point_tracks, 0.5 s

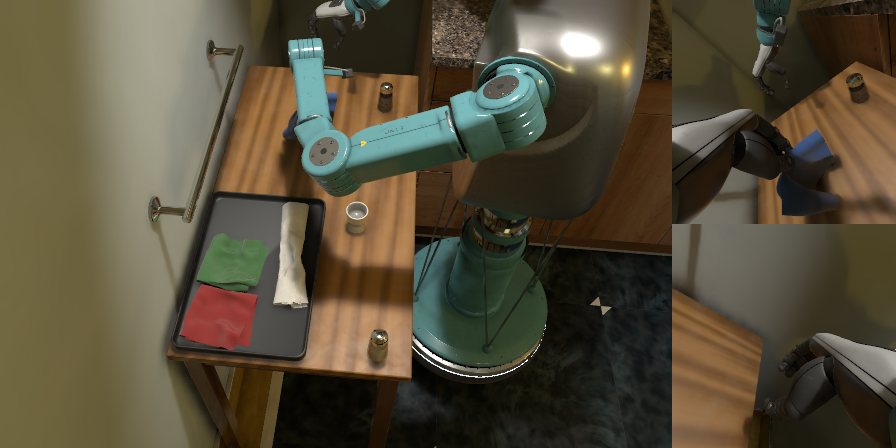R -27 -490 1582, -13 53 84, -88 -45 15, 45, tips 15 16 124, 21 77 125, 4 77 125. L -55 -304 1406, 0 60 80, 11 80 -59, 0, tips 15 -45 123, 22 -56 125, 4 -55 124. Base. Camera 1107, 0 -59 -81
0: (330.4, 1.2, 1.482)
1: (335.8, 44.3, 1.577)
2: (314.2, 34.5, 1.587)
3: (0.015, 0.016, 0.124)
4: (0.021, 0.077, 0.125)
5: (0.004, 0.077, 0.125)
10: (309.7, 53.0, 1.310)
11: (312.0, 97.7, 1.400)
12: (311.3, 92.1, 1.412)
13: (0.015, -0.045, 0.123)
14: (0.022, -0.056, 0.125)
15: (0.004, -0.055, 0.124)
base: (0.000, 0.000, 0.000)

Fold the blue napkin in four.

0: (330.4, 1.3, 1.482)
1: (335.8, 44.3, 1.577)
2: (314.2, 34.5, 1.587)
3: (0.016, 0.016, 0.124)
4: (0.021, 0.076, 0.125)
5: (0.004, 0.076, 0.125)
10: (307.9, 64.7, 1.275)
11: (311.4, 109.6, 1.366)
12: (308.5, 104.1, 1.377)
13: (0.018, -0.064, 0.113)
14: (0.020, -0.040, 0.118)
15: (0.005, -0.050, 0.122)
